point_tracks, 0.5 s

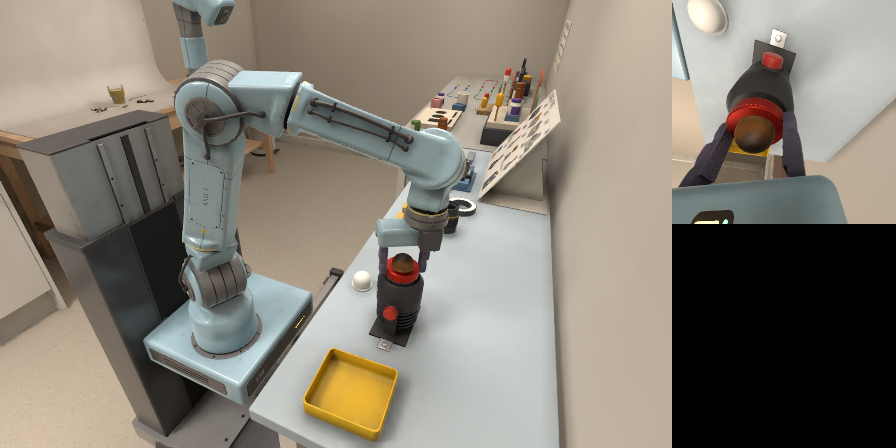R 145 71 646, 0 85 53, 100 -4 6, 58. Camera 538, 0 -85 -53
0: (426.6, 203.6, 0.582)
1: (395.9, 264.7, 0.643)
2: (439.4, 262.7, 0.648)

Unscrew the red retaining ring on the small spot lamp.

0: (413.5, 196.0, 0.602)
1: (400.7, 265.6, 0.639)
2: (411.5, 245.0, 0.691)
